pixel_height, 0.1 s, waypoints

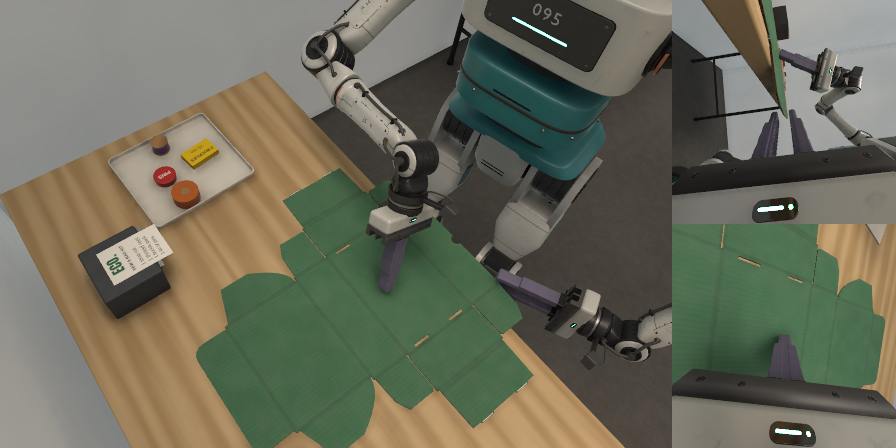R 135 928 455, -11 88 -47, -74 -39 -55, 0. L 365 945 474, -88 0 47, 0 -100 0, 20. Base. Camera 947, 3 85 53, 100 -4 0

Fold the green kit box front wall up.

R386282014502500499500 L489279002499500500480 B500500500
